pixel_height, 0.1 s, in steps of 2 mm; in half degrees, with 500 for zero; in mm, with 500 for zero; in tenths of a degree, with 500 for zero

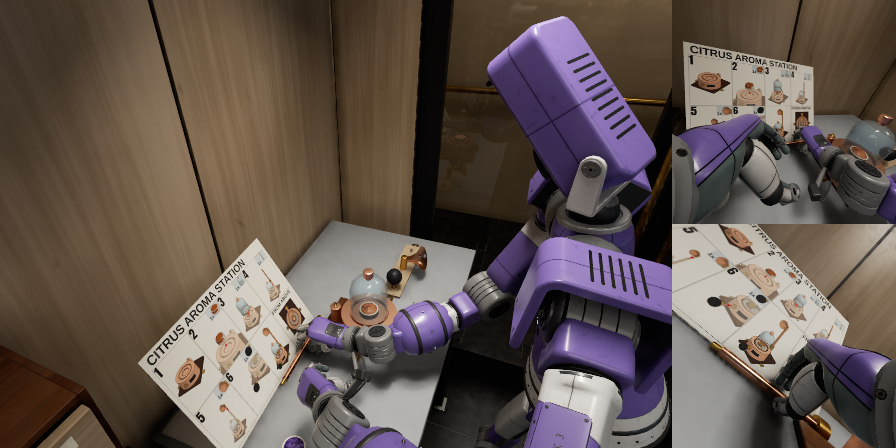R -123 865 730, -51 79 35, -75 -61 27, 17, tips 15 31 124, 23 63 126, 6 63 125, -10 40 66. L -42 735 529, 36 70 61, 87 0 -50, 44, tips 15 -17 124, 24 -76 125, 6 -76 125, -10 -40 66. Base. Camera 1749, -3 55 83, 100 5 0

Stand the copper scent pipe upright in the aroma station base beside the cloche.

R305345442492501490507t501494501i500501500m500500500r500500500 L334378507500500500501t500500500i500500500m500501500r500500499 B500500500
